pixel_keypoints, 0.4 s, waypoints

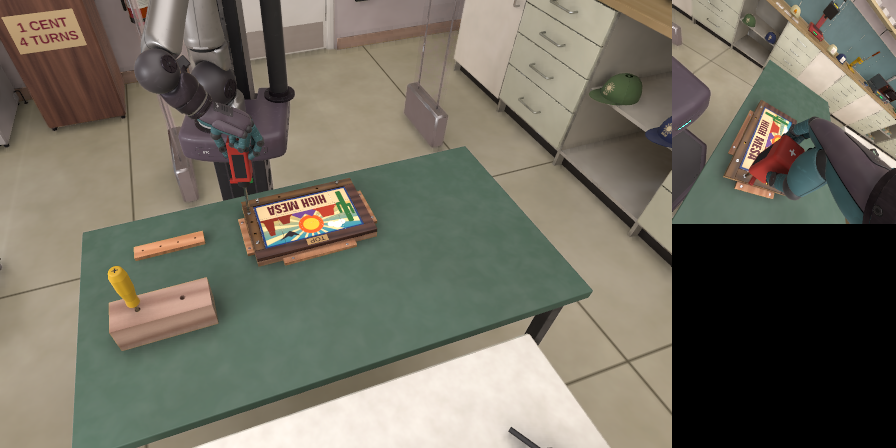R -209 -154 990, 0 69 73, 99 -12 11, 35, tips 20 20 124, 23 72 125, 6 70 125, -10 43 56, -22 42 51. Base. Camera 1675, 0 -69 -73

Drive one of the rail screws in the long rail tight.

R394317497393391498412389496t503544481i498478493m499481491r500500500l500500500 B500500500
